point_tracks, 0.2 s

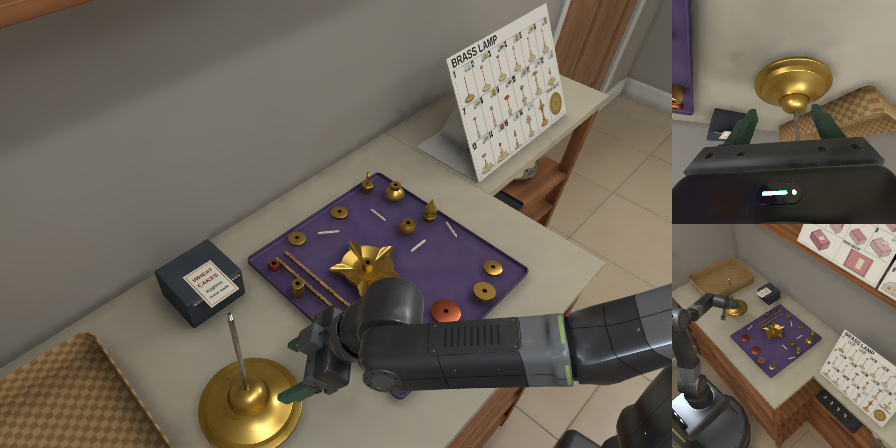R -68 225 807, -62 49 61, -11 72 -69, 78. Base. Camera 835, 1 -69 -72
0: (340.1, 341.6, 0.734)
1: (296.3, 341.4, 0.841)
2: (285.6, 399.2, 0.773)
base: (0.000, 0.000, 0.000)

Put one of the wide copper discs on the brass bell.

0: (376.4, 327.9, 0.756)
1: (329.5, 329.5, 0.863)
2: (321.8, 384.6, 0.796)
